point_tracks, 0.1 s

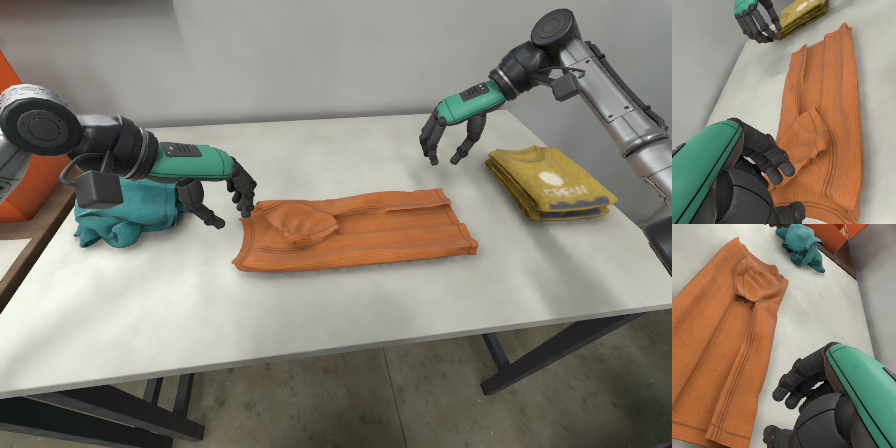R 209 -127 547, -2 67 74, -100 -6 3, 23, tips 15 28 125, 21 66 126, 4 66 125, -13 66 122, -28 68 109. L -160 -14 434, 7 63 78, -81 49 -33, 25, tips 15 -27 125, 21 -67 125, 4 -67 125, -13 -67 121, -28 -69 110. Base. Head -4 36. Camera 422, 1 -67 -74
0: (466.4, 93.2, 0.458)
1: (455.5, 157.0, 0.546)
2: (432.6, 155.9, 0.547)
3: (0.015, 0.028, 0.125)
4: (0.021, 0.066, 0.126)
5: (0.004, 0.066, 0.125)
6: (-0.013, 0.066, 0.122)
7: (-0.028, 0.068, 0.109)
10: (194.3, 148.0, 0.341)
11: (216.0, 220.8, 0.427)
12: (243.2, 206.7, 0.441)
13: (0.015, -0.027, 0.125)
14: (0.021, -0.067, 0.125)
15: (0.004, -0.067, 0.125)
16: (-0.013, -0.067, 0.121)
17: (-0.028, -0.069, 0.110)
base: (0.000, 0.000, 0.000)
head: (-0.068, 0.630)

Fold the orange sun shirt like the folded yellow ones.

0: (466.0, 94.9, 0.459)
1: (458.2, 158.0, 0.548)
2: (429.1, 156.8, 0.549)
3: (0.015, 0.021, 0.125)
4: (0.021, 0.072, 0.126)
5: (0.004, 0.072, 0.125)
6: (-0.013, 0.073, 0.122)
7: (-0.028, 0.074, 0.109)
10: (227.1, 147.2, 0.342)
11: (238.7, 221.4, 0.427)
12: (271.9, 204.9, 0.443)
13: (0.015, -0.021, 0.124)
14: (0.021, -0.072, 0.125)
15: (0.004, -0.072, 0.125)
16: (-0.013, -0.073, 0.121)
17: (-0.028, -0.075, 0.110)
